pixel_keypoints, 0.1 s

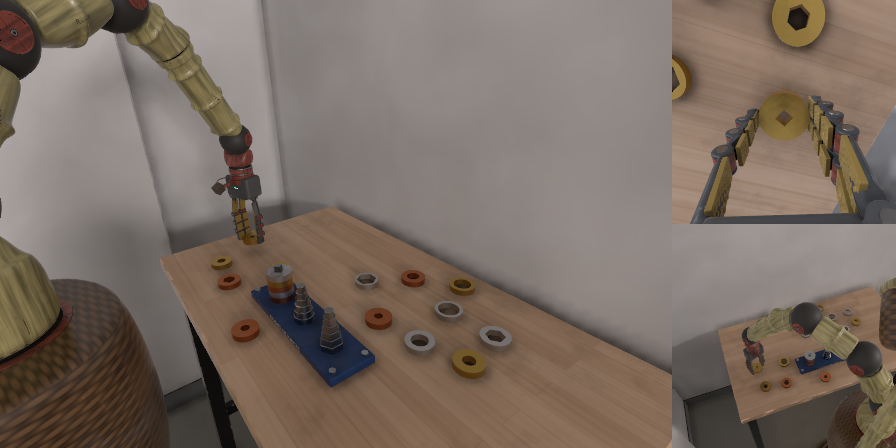R -246 29 1137, 6 91 41, -79 -20 57, 57. Base. Camera 533, -6 -91 -41

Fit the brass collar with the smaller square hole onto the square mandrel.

R411451454424516458411508453 B500500500
